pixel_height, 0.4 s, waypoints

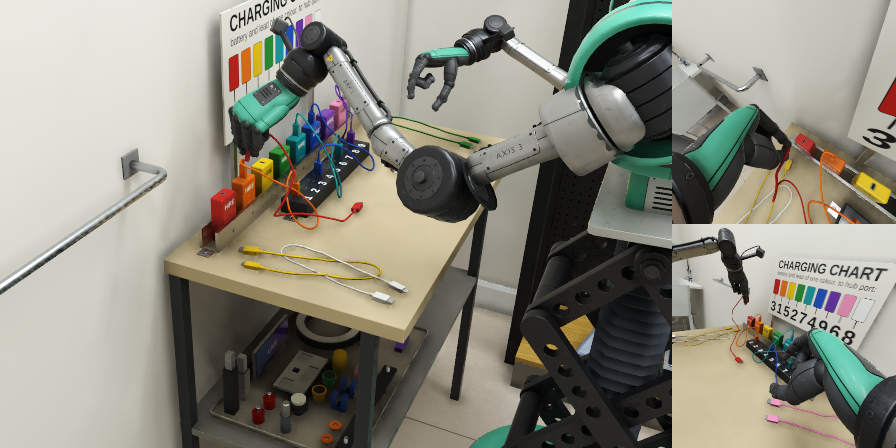R 202 583 1541, -31 78 -54, -90 -42 -9, 27, tips 15 18 125, 15 76 126, 7 44 74, -10 40 66, -22 39 59. L -130 564 1231, -16 96 23, 82 0 58, 0, tips 5 -38 124, 17 -51 125, 7 -45 63, -10 -43 56, -22 -42 51. Base. Camera 744, 2 50 87, 100 -4 0

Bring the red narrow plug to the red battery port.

R423098162500500500501t500500500i500501500m500499499r500500500l501500500 L236142188513469512500t510488498i501509497m500500500r500501501l500500500 B500500500
